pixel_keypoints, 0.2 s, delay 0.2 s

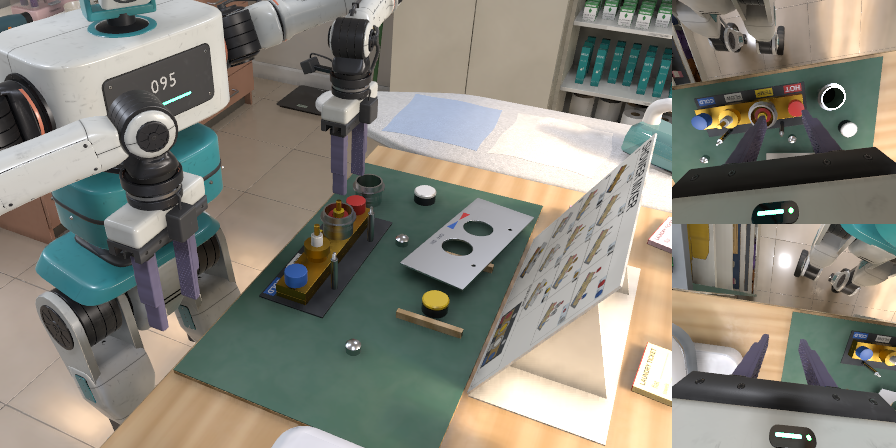R -211 104 877, -1 82 57, 44 -51 74, 56. L 24 -84 1223, 0 82 57, 44 -51 74, 66. Base. Camera 762, 0 -82 -57

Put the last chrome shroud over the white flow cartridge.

R326505500320644500356592500 L531337576538406571520436575 B500500500
